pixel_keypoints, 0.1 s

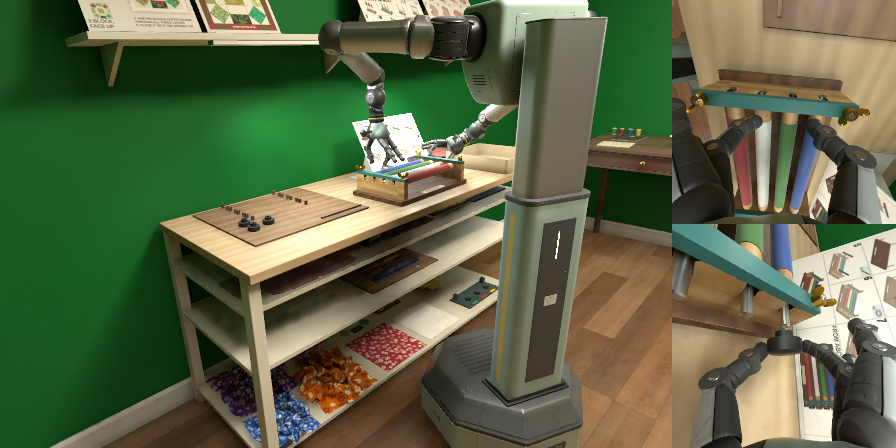R 459 -305 2023, -83 55 10, -51 -82 25, 35, tips 0 -26 144, 23 78 145, 0 26 146, -23 78 145. L 165 -247 1681, 7 95 31, -68 -18 71, 50, tips 0 35 145, 23 -102 129, 0 -33 147, -23 -101 131. Base. Camera 503, -5 -94 -34

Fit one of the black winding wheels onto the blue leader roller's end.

R617380499598407500593397498t500518494i500500500m500471489r500500500 L540357500t500500500i500500500m500500500r500498498 B500500500
